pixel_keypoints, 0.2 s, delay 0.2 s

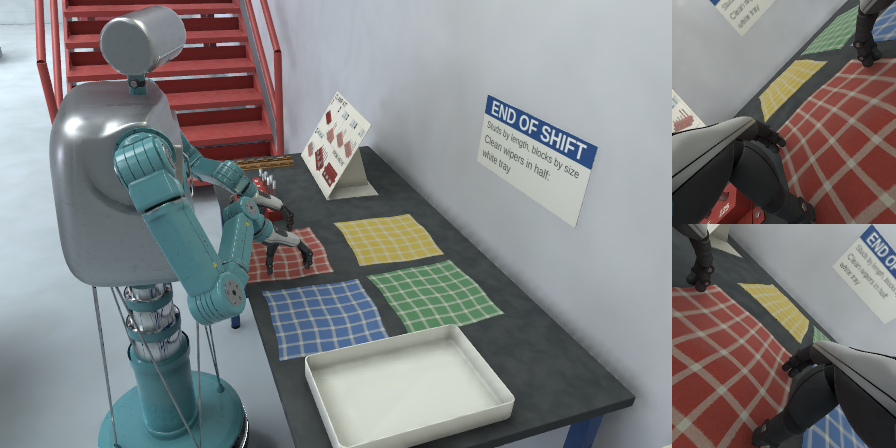R -131 116 1443, 4 86 51, 95 -19 23, 85, tips 15 -4 125, 21 97 125, 5 96 126. L -192 17 1617, 5 86 51, -95 19 -23, 86, tips 15 4 124, 21 -97 125, 4 -97 125. Base. Camera 834, 2 -87 -49

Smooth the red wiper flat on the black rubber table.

R454505504439567503479554504t500499500i500501500m500500500 L439454504425512503461500504t500501500i501500499m500500500 B500500500
